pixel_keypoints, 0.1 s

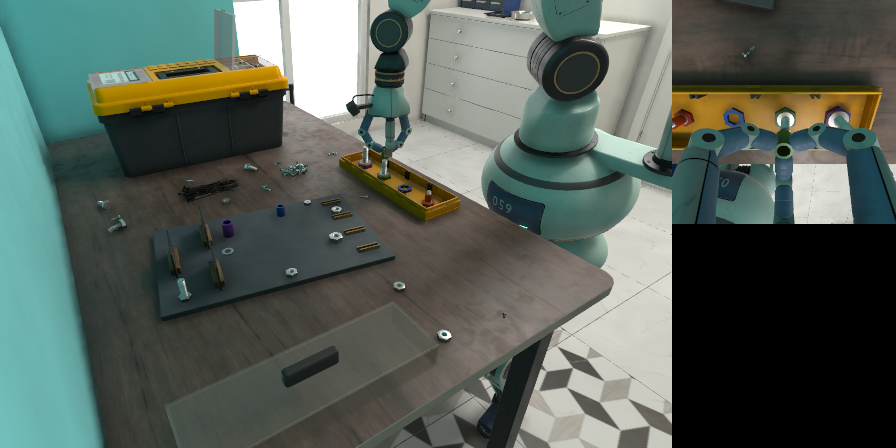R 110 -156 975, 1 85 52, -3 -52 85, 13, tips 0 -15 132, 13 7 132, -12 7 132. Base. Camera 453, -1 -85 -53

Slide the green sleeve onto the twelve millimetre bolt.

R551315503548398509547392497t500503498i496498497m504497497 B500500500
